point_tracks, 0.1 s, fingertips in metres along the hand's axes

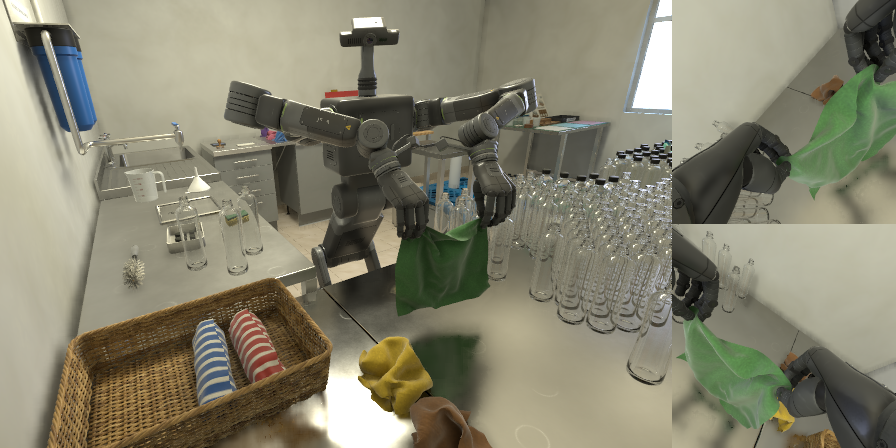R 171 16 791, 13 90 41, 50 30 -81, 0, tips 15 47 122, 19 57 126, 4 54 124, -13 50 122, -27 53 109. L 353 -8 855, 0 93 37, -17 -37 91, 0, tips 16 -49 120, 22 -60 126, 4 -56 124, -13 -54 122, -28 -55 109. Base. Camera 604, -4 -92 -38
0: (409.9, 178.3, 0.741)
1: (409.1, 228.7, 0.799)
2: (415.2, 231.5, 0.782)
3 thumb: (0.015, 0.047, 0.122)
4 index: (0.019, 0.057, 0.126)
5 middle: (0.004, 0.054, 0.124)
6 ring: (-0.013, 0.050, 0.122)
7 little: (-0.027, 0.053, 0.109)
10: (490.6, 170.5, 0.810)
11: (480.3, 218.3, 0.864)
12: (484.9, 221.3, 0.846)
13 thumb: (0.016, -0.049, 0.120)
14 index: (0.022, -0.060, 0.126)
15 middle: (0.004, -0.056, 0.124)
16 ring: (-0.013, -0.054, 0.122)
17 little: (-0.028, -0.055, 0.109)
base: (0.000, 0.000, 0.000)

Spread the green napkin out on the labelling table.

0: (413.9, 172.2, 0.734)
1: (410.5, 224.0, 0.790)
2: (416.6, 226.9, 0.774)
3 thumb: (0.019, 0.068, 0.110)
4 index: (0.020, 0.039, 0.118)
5 middle: (0.005, 0.048, 0.121)
6 ring: (-0.013, 0.051, 0.122)
7 little: (-0.027, 0.054, 0.109)
10: (491.5, 174.5, 0.813)
11: (480.7, 222.1, 0.866)
12: (485.8, 225.1, 0.848)
13 thumb: (0.019, -0.067, 0.110)
14 index: (0.020, -0.042, 0.118)
15 middle: (0.004, -0.052, 0.122)
base: (0.000, 0.000, -0.001)
